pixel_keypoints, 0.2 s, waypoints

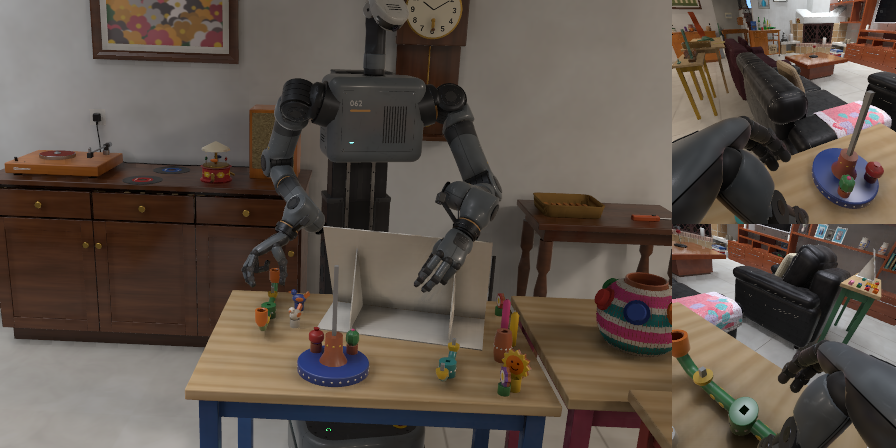R -186 154 1877, 5 99 -10, -98 3 -21, 62, tips 17 7 123, 27 86 125, 6 86 124, -13 41 66. L 200 123 1587, -59 75 30, 14 -28 95, 55, tips 17 -11 124, 27 -82 125, 6 -83 124, -13 -40 67. Base. Camera 754, 3 -96 -28

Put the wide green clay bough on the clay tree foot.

R429523498448588499415590498t500500500i500499500m500499500r500500499 L619520500586571498585586502t500500500i500500500m500500500r500500500 B500500500
